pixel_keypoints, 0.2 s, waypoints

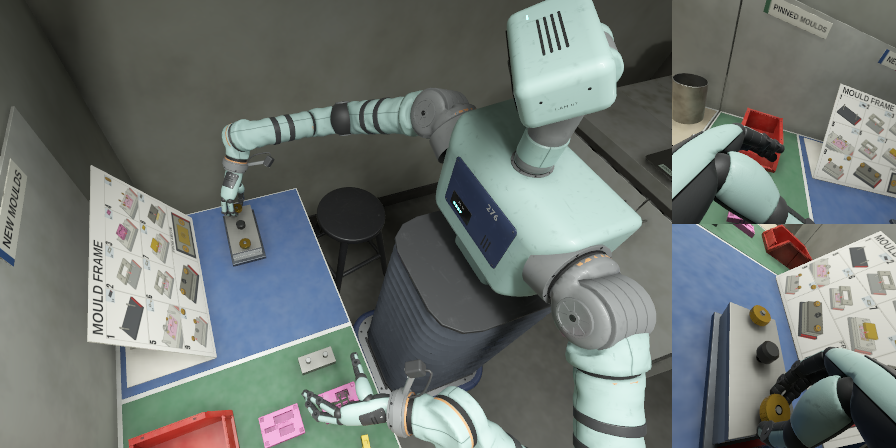R -276 -44 1027, -4 57 82, -40 74 -54, 23, tips 13 20 104, 20 55 105, 6 56 106. L -7 257 622, -51 -36 78, 79 -55 26, 81, tips 13 10 103, 18 -89 104, 3 -89 105. Base. Camera 1682, 4 -59 -81

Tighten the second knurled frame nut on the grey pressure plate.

R392431501405472494396478506t501510498i499496499m500494498 L537812500518697500471756500 B500500500
